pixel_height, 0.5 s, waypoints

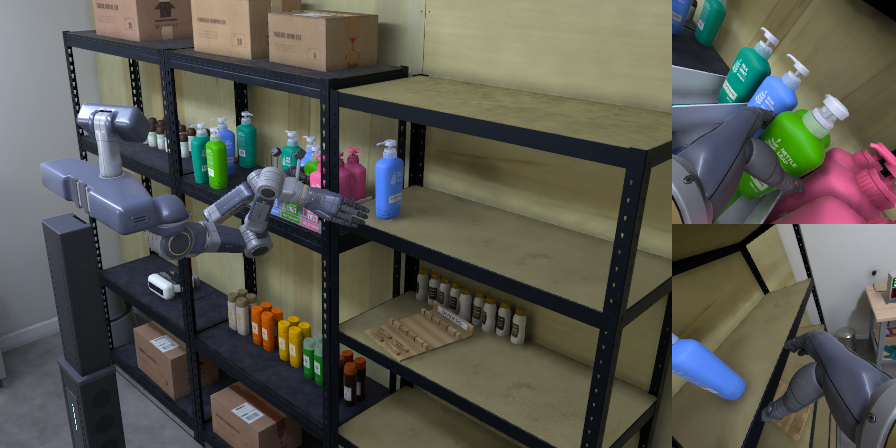R 39 651 1776, 62 48 62, 71 0 -71, 96, tips 15 -12 123, 21 105 125, 4 107 125, -13 107 122, -28 105 102. L -67 698 2205, 95 21 22, 23 0 -97, 96, tips 13 5 124, 22 -111 122, 4 -114 124, -13 -113 120, -29 -106 101. Base. Camera 1139, 0 37 93, 100 0 0

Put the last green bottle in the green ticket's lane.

R349206488t500499500i500502500m500500501r500500500l500499500 L309177440500500500500t500500500i500498499m500500500r500500500l500498500 B500500500
